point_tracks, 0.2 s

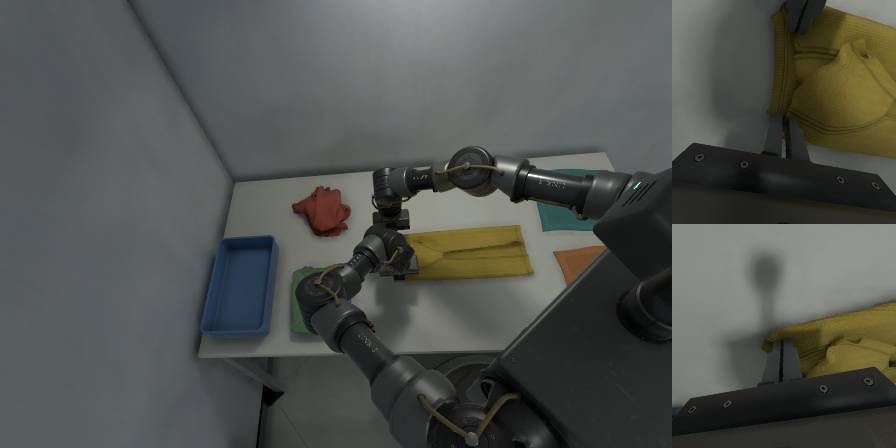R 189 52 1214, 18 65 73, 98 -9 -16, 2. L 198 152 1146, 19 33 93, 98 -10 -17, 7. Base. Camera 1074, -14 -55 -83
0: (389.5, 214.5, 1.126)
1: (388.9, 239.1, 1.216)
2: (395.6, 238.6, 1.212)
10: (396.9, 263.1, 1.035)
11: (402.6, 271.5, 1.144)
12: (394.0, 272.1, 1.148)
base: (0.000, 0.000, 0.000)

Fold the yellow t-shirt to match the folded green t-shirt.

0: (389.8, 213.6, 1.122)
1: (389.7, 238.4, 1.211)
2: (395.8, 237.9, 1.208)
10: (397.1, 262.3, 1.031)
11: (403.0, 270.8, 1.140)
12: (394.2, 271.4, 1.144)
base: (0.000, 0.000, 0.001)
